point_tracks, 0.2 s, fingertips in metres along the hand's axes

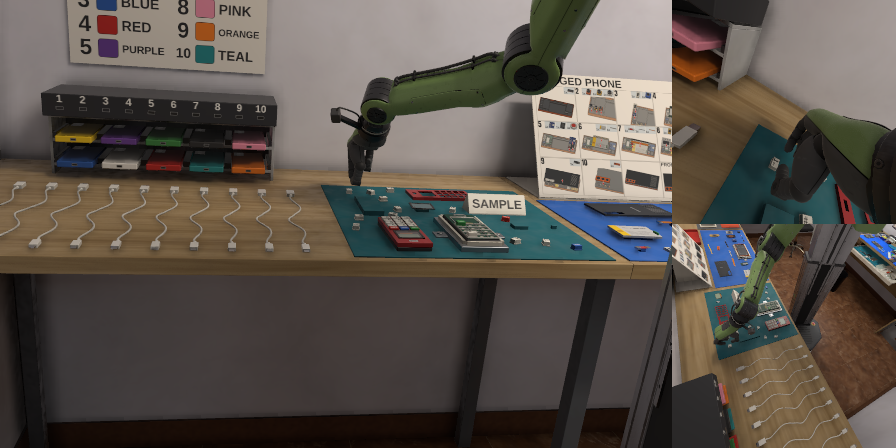R 36 -86 1343, -13 93 34, -8 -35 93, 12, tips 17 27 106, 18 64 107, 6 44 73, -10 40 65. Base. Camera 355, 7 -95 -31
0: (360.0, 126.9, 1.302)
1: (352.7, 184.8, 1.328)
2: (351.1, 180.4, 1.358)
3 thumb: (0.017, 0.027, 0.106)
4 index: (0.018, 0.064, 0.107)
5 middle: (0.006, 0.044, 0.073)
6 ring: (-0.010, 0.040, 0.065)
base: (0.000, 0.000, 0.000)

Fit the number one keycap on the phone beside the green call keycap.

0: (360.1, 126.8, 1.302)
1: (352.8, 184.8, 1.327)
2: (351.2, 180.2, 1.358)
4 index: (0.017, 0.067, 0.107)
5 middle: (0.006, 0.044, 0.074)
6 ring: (-0.010, 0.040, 0.066)
